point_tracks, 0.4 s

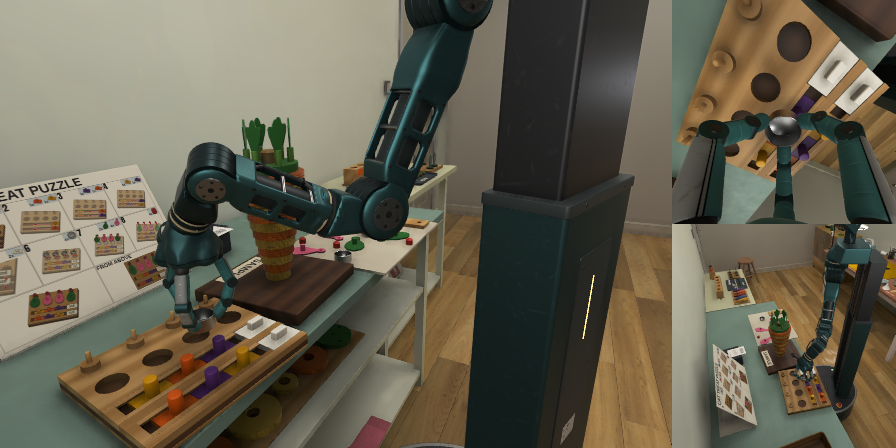R -217 143 664, 4 95 31, 86 12 -49, 37, tips 0 -28 152, 23 13 152, -23 13 152. Base. Camera 1185, -3 -95 -30
0: (187.4, 242.4, 0.628)
1: (186.5, 308.8, 0.679)
2: (211.7, 317.0, 0.650)
3: (0.000, -0.028, 0.152)
4: (0.023, 0.013, 0.152)
5: (-0.023, 0.013, 0.152)
base: (0.000, 0.000, 0.000)

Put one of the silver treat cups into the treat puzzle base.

0: (113.7, 259.4, 0.573)
1: (117.1, 334.0, 0.614)
2: (143.1, 336.2, 0.606)
3: (0.000, -0.016, 0.147)
4: (0.007, 0.004, 0.145)
5: (-0.007, 0.004, 0.144)
